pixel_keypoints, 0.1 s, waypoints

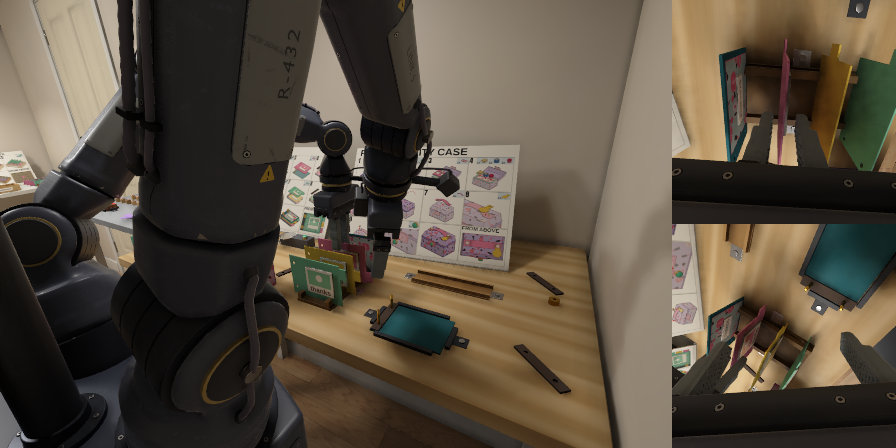R 72 35 553, -1 71 70, -8 70 -71, 110. L 10 40 698, 7 94 33, -56 31 -77, 22. Base. Camera 369, -7 -94 -33

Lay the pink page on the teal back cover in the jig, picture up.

R548448500539490500540573500 L500447500499529503508522496 B500500500
